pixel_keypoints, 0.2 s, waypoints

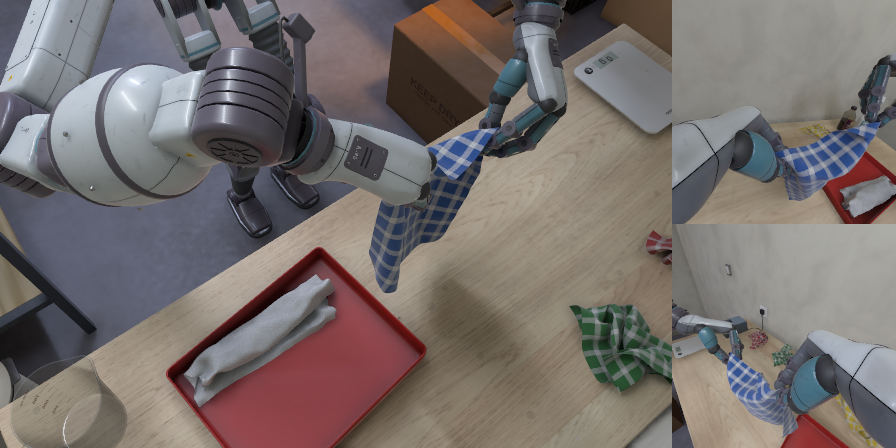R 74 -54 709, 20 11 97, 90 37 -23, 0, tips 20 48 153, 31 63 155, 6 58 153. L 219 -120 843, -54 69 48, -55 -72 42, 0, tips 18 -53 153, 31 -63 155, 6 -64 156. Base. Camera 1790, 0 -50 -87

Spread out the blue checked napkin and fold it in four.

R533431527546441521560451520t505534485i497475488m501492495 L710253463650354478659367478t508464483i497524489m501514493 B500500500
